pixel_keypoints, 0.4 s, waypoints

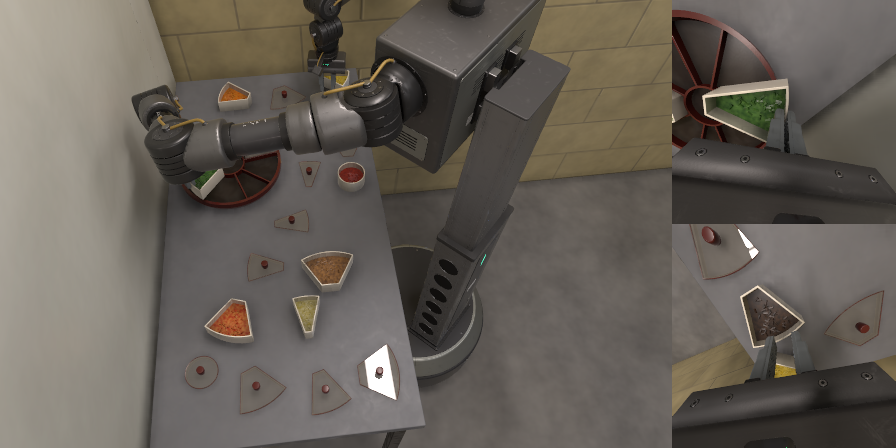R -26 -426 1650, 0 54 84, -100 -6 4, 22. L -396 -113 1436, 1 54 84, -77 54 -34, 3. Base. Camera 1257, 0 -54 -84

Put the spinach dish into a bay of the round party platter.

R490248500 L334373525342419524347414522 B500500500
